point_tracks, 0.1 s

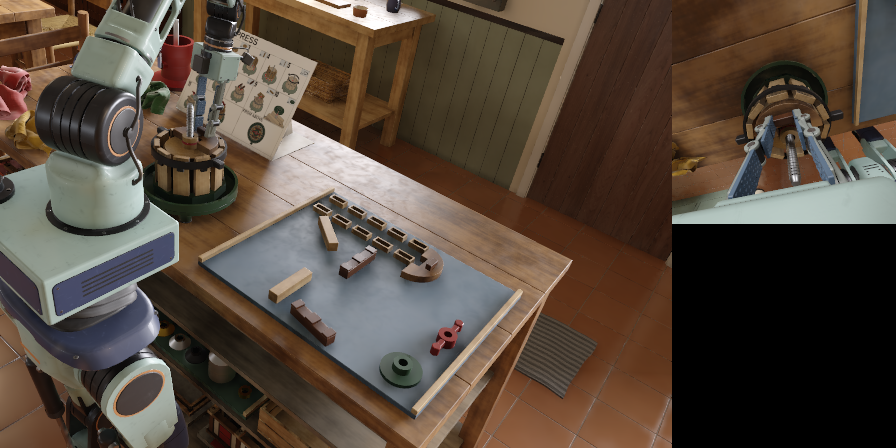R -312 -235 1394, -25 87 42, 77 45 -46, 33. Base. Camera 830, 15 -81 -56
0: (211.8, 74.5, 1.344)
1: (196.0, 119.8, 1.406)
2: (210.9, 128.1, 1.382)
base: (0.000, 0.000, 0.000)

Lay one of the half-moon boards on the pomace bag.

0: (211.9, 74.9, 1.344)
1: (194.6, 119.4, 1.409)
2: (212.3, 129.3, 1.381)
